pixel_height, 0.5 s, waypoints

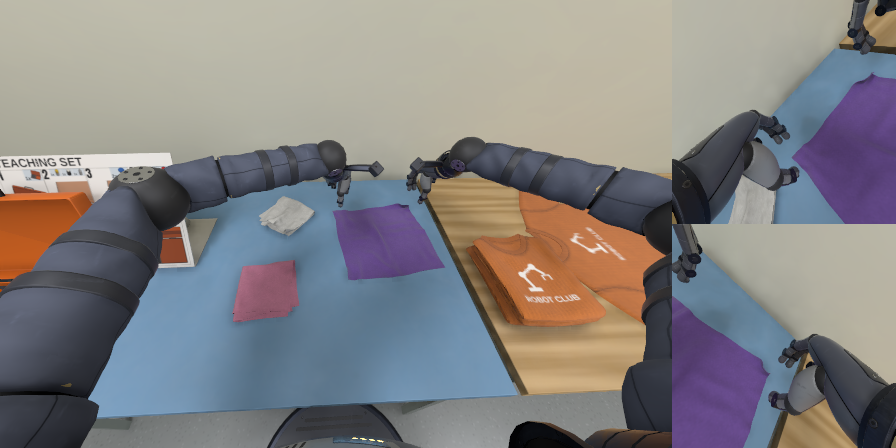R 249 432 552, 0 100 5, -19 -5 98, 46, tips 15 16 124, 23 78 125, 7 78 125, -10 40 66, -21 39 60. L 19 432 537, 0 100 5, -19 5 -98, 45, tips 15 -17 124, 24 -77 126, 6 -77 126, -10 -40 66, -21 -39 60. Base. Head -3 46. Camera 532, 0 72 70, 100 0 0

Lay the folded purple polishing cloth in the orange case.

R429208120495494500501t500500500i500500500m500500500r500500500l500500500 L342212119495491500501t500501500i500500500m500499500r500500500l500500500 B500500500
